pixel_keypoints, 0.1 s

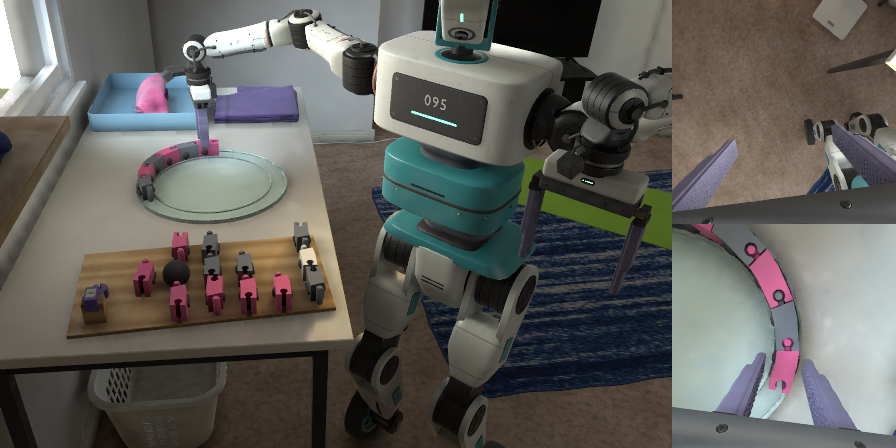R -377 -242 1807, -3 85 53, -30 -51 80, 50. L 349 62 951, -3 85 53, -78 -35 52, 128. Base. Camera 821, 3 -85 -53

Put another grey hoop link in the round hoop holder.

R365301478371370478366355478 L750457500685533500780591500 B500500500
